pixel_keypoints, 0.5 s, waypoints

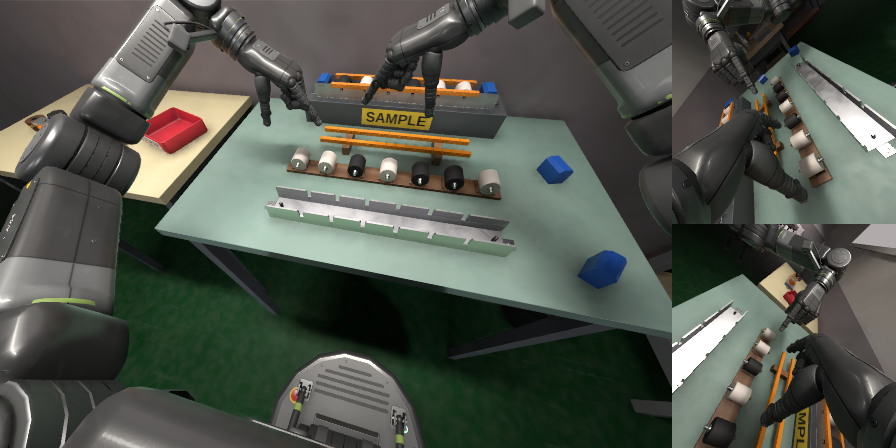R 112 -218 408, -5 49 87, -97 -25 9, 72, tips 15 -12 123, 15 106 124, 6 43 74, -10 40 66, -21 39 60. L -94 -218 474, 14 58 80, -96 -10 24, 72, tips 15 12 123, 15 -106 124, 6 -44 74, -10 -40 66, -22 -39 60. Base. Camera 388, -4 -57 -82

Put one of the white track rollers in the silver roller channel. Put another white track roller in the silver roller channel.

R586201508585335495538323494t500500500i500500500m500500500r500500500l500500500 L435244499438345498474344501t500500500i500500500m500501500r500500500l500499500 B500501500
